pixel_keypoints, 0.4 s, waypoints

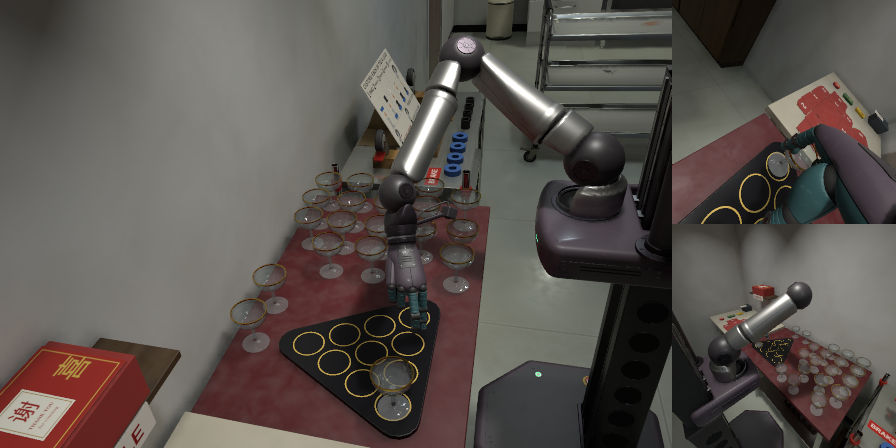R 159 172 1132, 7 83 55, 6 55 -83, 91, tips 15 -7 125, 24 97 127, 6 101 125, -10 40 66, -21 39 59. Base. Camera 960, -9 -83 -56

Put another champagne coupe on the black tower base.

R604497616598539608609587612t500498500i500504499m500501500r500500501l500500500
